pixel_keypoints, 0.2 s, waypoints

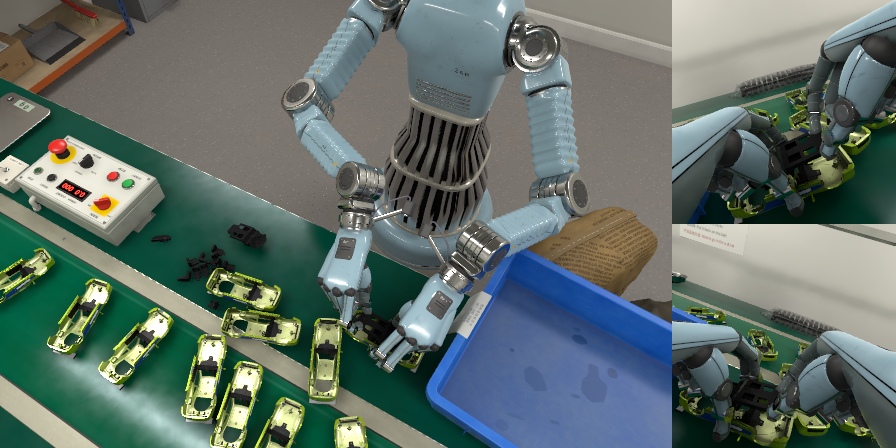R 47 168 885, 31 73 61, -42 68 -60, 0, tips 18 72 128, 16 106 127, 6 63 81, -10 64 58, -22 63 51. L 95 212 901, -38 39 84, 47 -70 54, 50, tips 15 -54 128, 25 -120 128, 7 -120 127, -10 -64 58, -22 -63 51. Camera 898, -1 -57 -82

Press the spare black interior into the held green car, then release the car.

R511574501531633501527646501t497507498i502492499m501499495r500500500l501500500 L583647501555650496544686505t501484499i499512498m500514498r500500500l500501500
